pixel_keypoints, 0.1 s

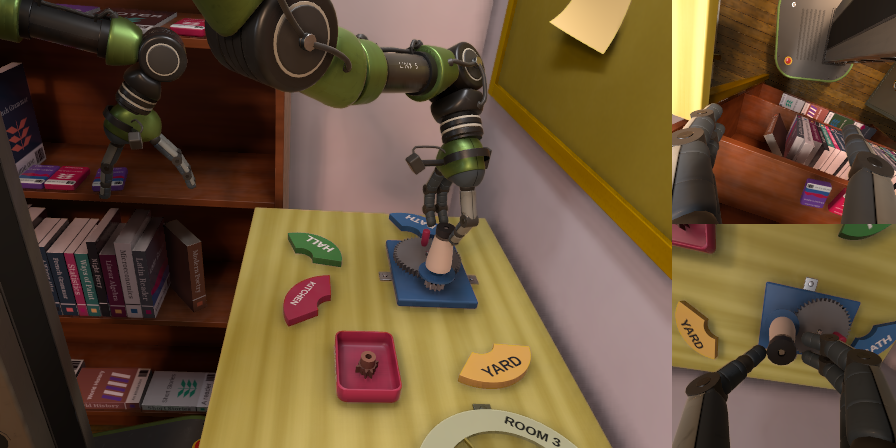R 178 4 803, -7 85 52, -31 -52 80, 38, tips 0 -28 145, 12 27 146, -12 27 146. L -340 -71 901, 2 84 54, -96 17 -23, 126, tips 0 75 145, 12 -74 147, -12 -74 147. Camera 1339, 7 -85 -51

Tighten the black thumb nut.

R623399498623510511593493483t500501500i500500500m500499500 L297346500
